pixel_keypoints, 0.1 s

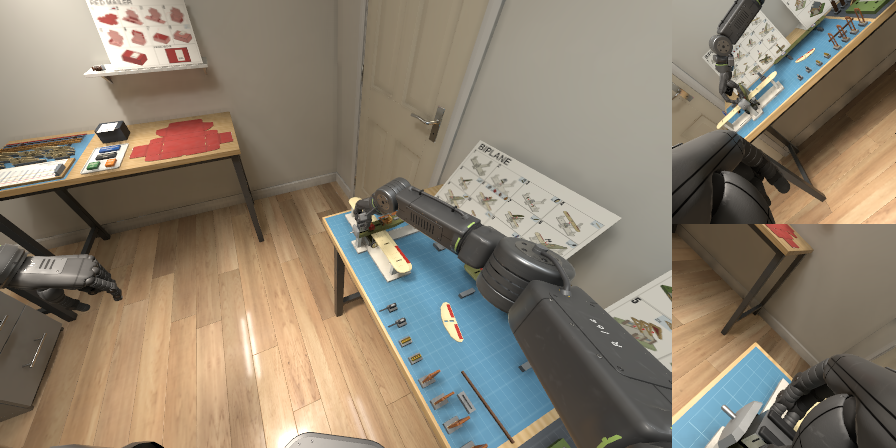R 84 -1 757, 0 71 71, -43 -64 64, 18, tips 13 24 105, 20 55 105, 5 55 105, -9 36 47, -18 35 43. L -420 138 432, 0 71 70, -91 29 -29, 22, tips 12 -15 104, 13 -64 105, 5 -37 62, -8 -34 55, -18 -33 50. Base. Head 6 45. Camera 1446, 0 -71 -70

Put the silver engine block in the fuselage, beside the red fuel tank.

R528453501528502508524495496t500509498i499495499m500495498r500499500l500500500 L208553500248622498281606502t500500500i500500500m500500500r500500500l500500499 B500500500
